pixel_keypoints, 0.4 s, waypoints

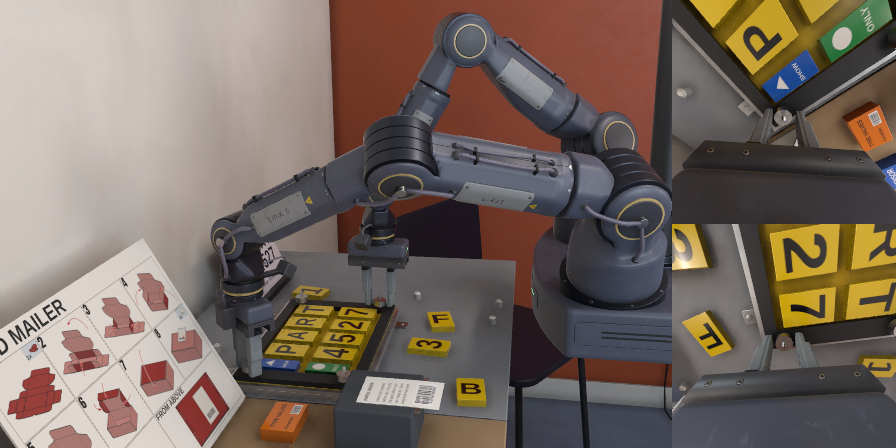R 85 147 1523, 4 96 28, -96 -5 28, 32. L -143 230 1271, 4 96 29, 57 22 -80, 32. Base. Camera 1413, -4 -96 -28

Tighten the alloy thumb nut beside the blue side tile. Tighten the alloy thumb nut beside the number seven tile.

R541522500552604514532614485 L407603500428704516397705485 B500500500
